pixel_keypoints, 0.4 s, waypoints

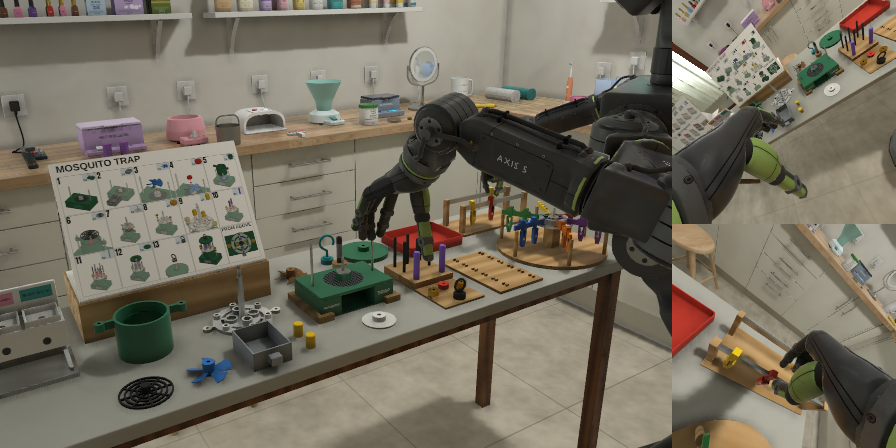R 473 -102 1868, 3 94 34, -49 -28 82, 11, tips 15 28 124, 15 66 126, 7 43 74, -10 40 66, -22 39 59. L 98 27 930, 3 94 33, 56 26 -78, 96, tips 15 12 123, 21 -106 124, 4 -106 125, -13 -107 122, -28 -104 102. Base. Camera 646, -2 -94 -33

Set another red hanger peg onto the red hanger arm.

R654402505655460506650458502t500501500i500500500m500500500r500500500l500500500 L564409500 B500500500
